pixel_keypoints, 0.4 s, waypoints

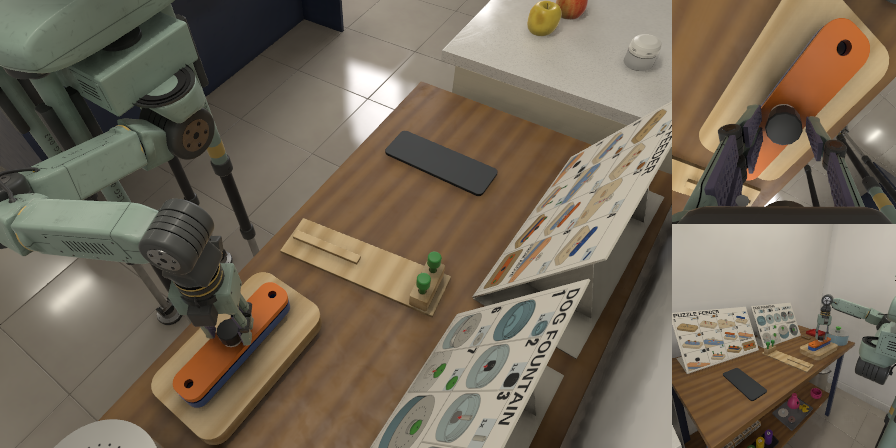R -170 163 810, 8 60 79, -100 4 6, 47. Base. Camera 1689, -8 -60 -80

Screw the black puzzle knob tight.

R371597500404639513378668487
